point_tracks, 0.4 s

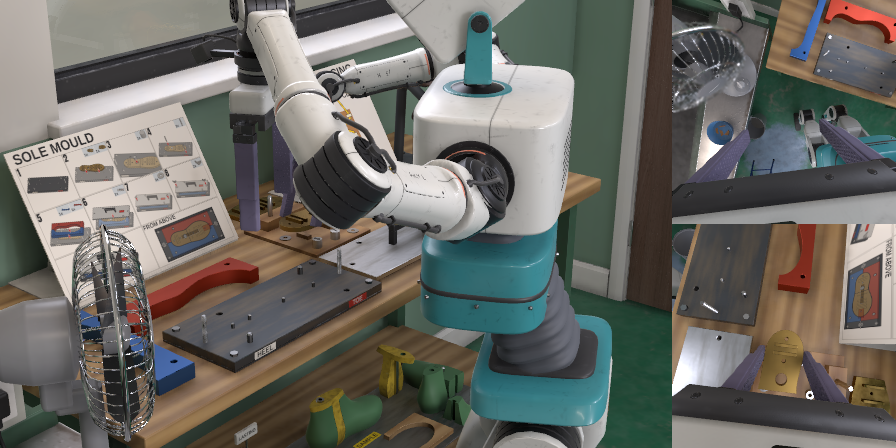R -69 -16 2197, -20 97 12, -77 -23 60, 70. L -91 -29 1470, 1 93 38, 26 -37 89, 128. Base. Camera 887, -1 -93 -38
0: (312.4, 155.2, 2.183)
1: (317.4, 220.0, 2.170)
2: (283.4, 209.6, 2.224)
10: (263.2, 113.3, 1.425)
11: (283.4, 182.0, 1.536)
12: (247.9, 221.3, 1.404)
base: (0.000, 0.000, 0.000)

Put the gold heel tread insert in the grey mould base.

0: (308.4, 156.3, 2.171)
1: (316.2, 220.5, 2.163)
2: (281.8, 213.2, 2.201)
10: (263.2, 113.4, 1.425)
11: (283.4, 182.1, 1.536)
12: (248.0, 221.5, 1.404)
